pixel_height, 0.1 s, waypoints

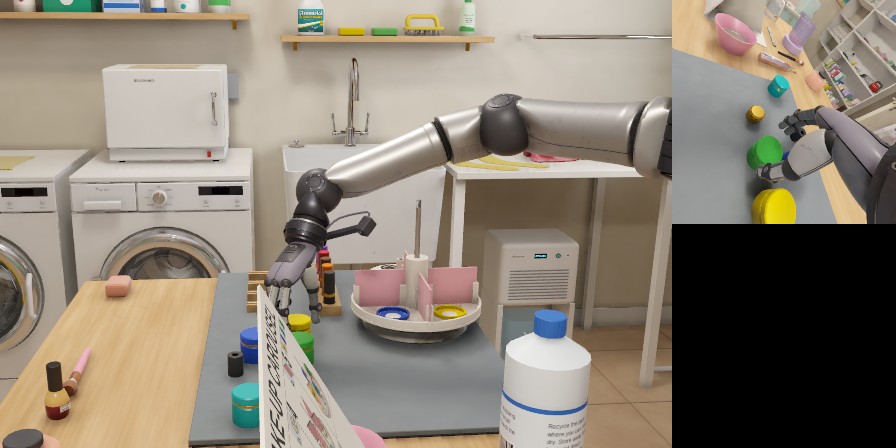R -50 415 1006, 14 98 -11, -62 0 -79, 57, tips 13 4 105, 20 74 105, 6 74 105, -8 34 55. Base. Camera 486, 0 26 97, 100 -1 0

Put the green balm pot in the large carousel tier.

R298335051500499501493t500504500i500495500m500495500r500500500 B500499500
